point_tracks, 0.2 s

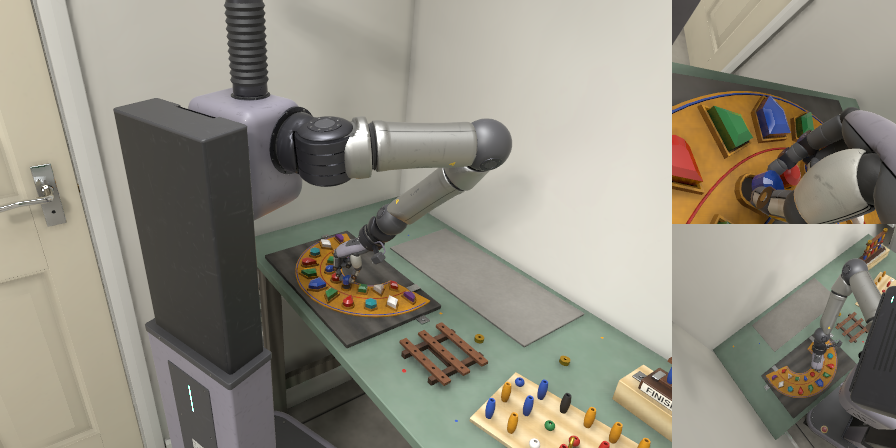R 25 129 1243, -2 87 49, -93 -19 31, 5, tips 13 27 105, 13 52 105, 6 38 53, -8 36 47. Base. Camera 1527, 1 -87 -49
0: (347.0, 233.8, 1.184)
1: (350.5, 278.0, 1.239)
2: (340.7, 275.6, 1.247)
3: (0.013, 0.027, 0.105)
4: (0.013, 0.052, 0.105)
5: (0.006, 0.038, 0.053)
6: (-0.008, 0.036, 0.047)
base: (0.000, 0.000, 0.000)

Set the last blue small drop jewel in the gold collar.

0: (347.4, 236.7, 1.188)
1: (349.3, 280.5, 1.244)
2: (341.6, 278.4, 1.250)
3: (0.014, 0.040, 0.101)
4: (0.015, 0.040, 0.101)
